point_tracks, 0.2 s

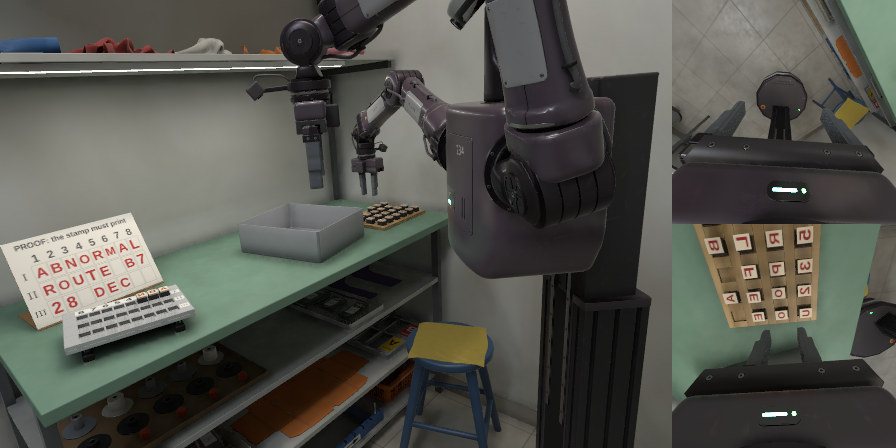R 119 -116 1604, 10 96 27, 72 12 -68, 38. L -31 -84 761, 9 96 27, -1 -27 96, 110. Base. Camera 469, -8 -96 -27
0: (365.7, 157.3, 1.572)
1: (362.2, 190.2, 1.623)
2: (374.7, 191.3, 1.584)
10: (309.3, 100.6, 0.728)
11: (317.6, 167.7, 0.824)
12: (315.2, 180.6, 0.699)
base: (0.000, 0.000, 0.000)

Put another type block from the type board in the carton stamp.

0: (366.0, 169.3, 1.586)
1: (362.5, 201.6, 1.637)
2: (375.0, 202.9, 1.598)
10: (309.5, 100.6, 0.730)
11: (317.7, 167.6, 0.825)
12: (315.2, 180.4, 0.700)
